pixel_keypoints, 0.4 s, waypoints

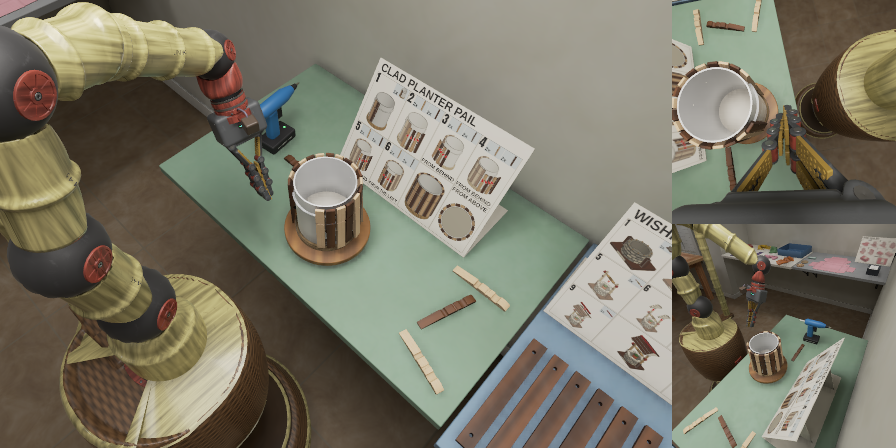R -145 -71 978, 25 79 56, -80 50 -33, 0. Base. Camera 1001, 0 -55 -83

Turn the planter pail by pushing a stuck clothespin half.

R442377474452438506444442509 B500500500
